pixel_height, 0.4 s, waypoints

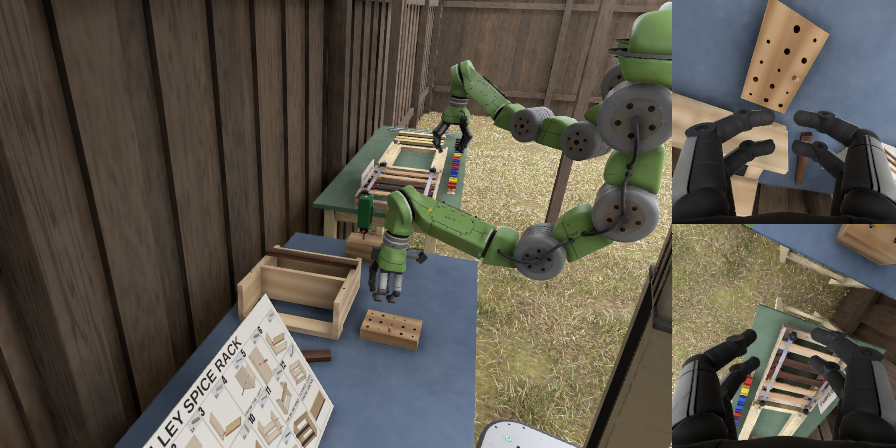R 418 446 1575, -4 100 4, -99 -4 -10, 60, tips 19 -38 146, 18 38 147, -18 38 146, -18 -38 147. L 130 664 959, -17 98 -7, 11 -5 -99, 18, tips 18 17 131, 18 -17 131, -18 -17 130, -18 17 131. Base. Camera 790, 1 43 90, 100 -3 0

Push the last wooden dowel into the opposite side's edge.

R449147344500500500499t500500500i500500500m500500500r500500500 L381321063506497504501t500500500i500500500m500501500r500500501 B500500500
